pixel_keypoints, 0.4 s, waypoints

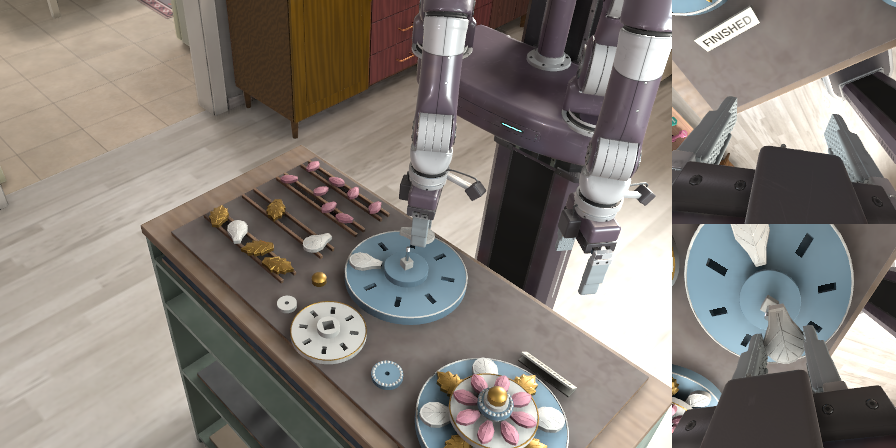R 160 14 1253, -1 74 67, 29 -64 71, 40. L 404 69 1126, 0 75 66, -12 -66 75, 94. Base. Camera 1834, 0 -75 -66

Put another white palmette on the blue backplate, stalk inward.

R621479506610567507615537504 L756478500 B500500500
